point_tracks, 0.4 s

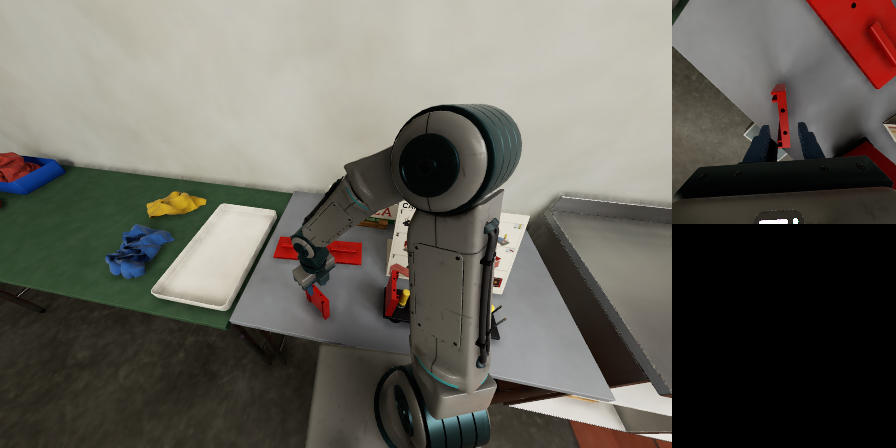R -59 187 679, 0 69 73, 74 -49 47, 40. Base. Camera 782, 0 -69 -73
0: (312.9, 262.8, 0.592)
1: (307.9, 291.0, 0.665)
2: (323.1, 278.8, 0.693)
base: (0.000, 0.000, 0.000)

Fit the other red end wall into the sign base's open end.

0: (313.7, 270.2, 0.621)
1: (308.8, 296.5, 0.695)
2: (323.4, 284.6, 0.723)
